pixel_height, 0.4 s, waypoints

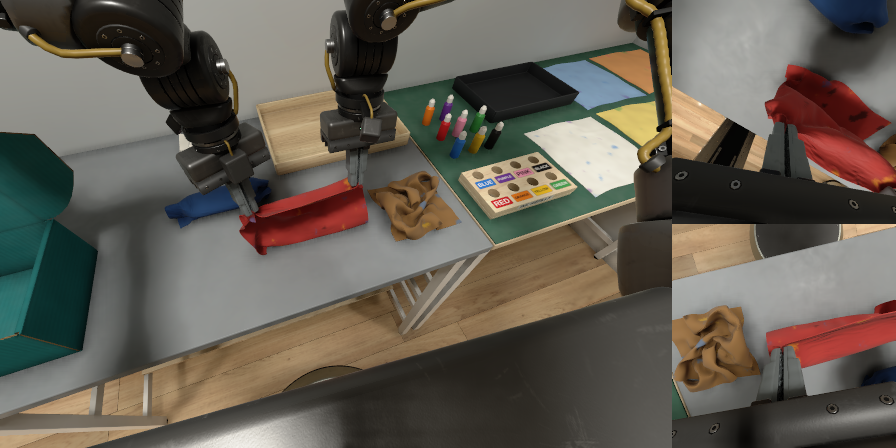R 36 367 359, 1 99 -17, -94 -5 -34, 2. L -146 365 292, 11 98 -14, 73 2 68, 2. Base. Head -14 55. Camera 513, 0 82 57, 100 0 0

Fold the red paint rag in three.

R346170125494500497502 L246196126493500498502 B500500500
